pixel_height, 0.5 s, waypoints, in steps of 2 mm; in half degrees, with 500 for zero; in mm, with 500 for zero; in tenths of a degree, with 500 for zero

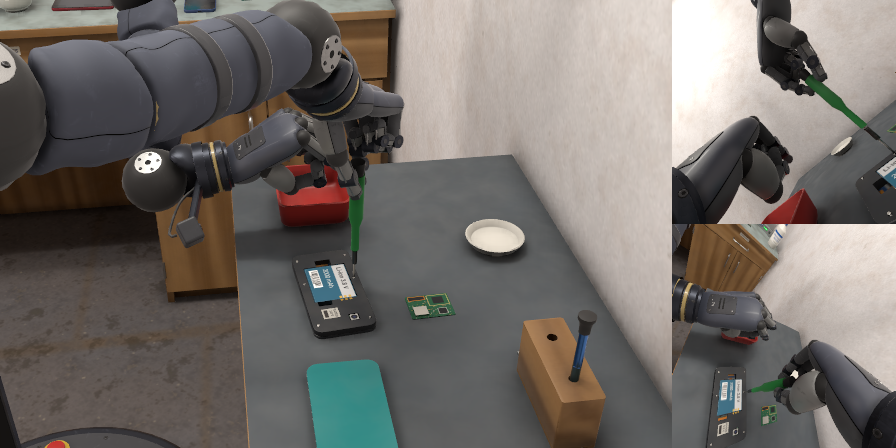R 19 472 788, 15 99 -2, 35 -4 94, 2, tips 13 34 124, 16 59 125, 6 45 63, -10 43 56, -22 42 50. L 7 526 901, 83 49 25, -51 86 2, 0, tips 21 -44 80, 18 -48 125, 6 -43 74, -10 -40 67, -22 -39 60. Base. Camera 1489, 0 56 83, 100 1 0

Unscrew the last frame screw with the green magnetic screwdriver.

R355177510500501501498t504520493i504480492m500500500r500499500l500500500 L344170481t500500499i500500500m500500500r500500500l500500500 B500500500
